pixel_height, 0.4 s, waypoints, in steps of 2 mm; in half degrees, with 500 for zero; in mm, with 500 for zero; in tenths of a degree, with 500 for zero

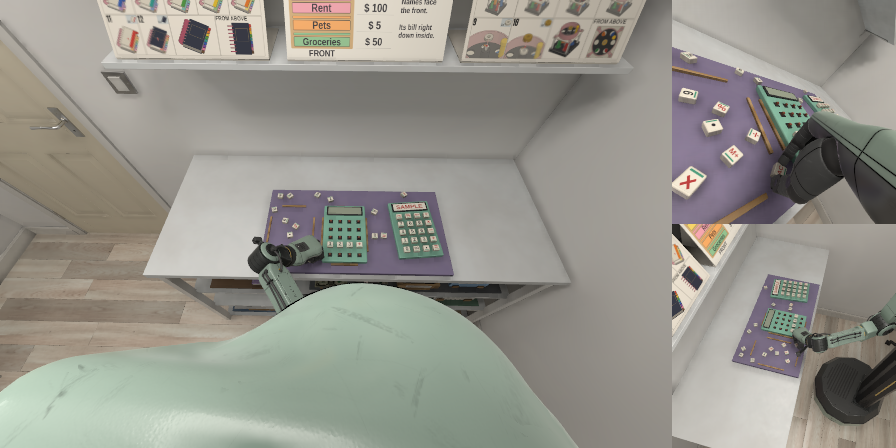R -96 875 402, 7 100 5, 78 -9 62, 7, tips 19 37 149, 21 74 150, 8 52 88, -14 48 78. Base. Camera 1754, 0 85 53, 100 0 0

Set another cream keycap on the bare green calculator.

R308252455500500501493t502517495i502485495m500500494r500500495 B500500500
